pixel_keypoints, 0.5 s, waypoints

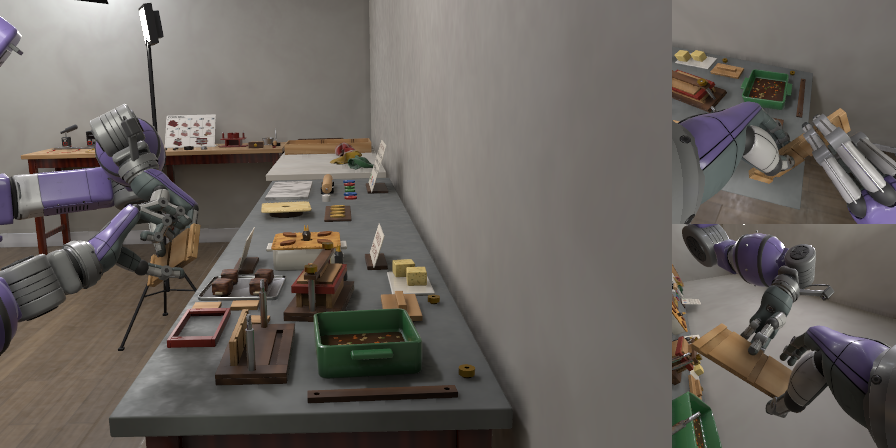R -237 33 1013, 82 22 52, -1 -91 40, 65, tips 15 6 125, 24 86 125, 6 86 125, -11 42 60. L -263 42 1070, -1 91 -42, -85 -23 -48, 7, tips 15 -35 124, 24 -58 125, 7 -57 125, -10 -42 56. Base. Camera 490, -3 -98 -20

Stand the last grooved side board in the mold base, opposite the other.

R237498481317567481322484484t500500500i500501500m500501500r501499506 L342438500327535502340540498t501487496i499506497m499507497r500500500 B500500500
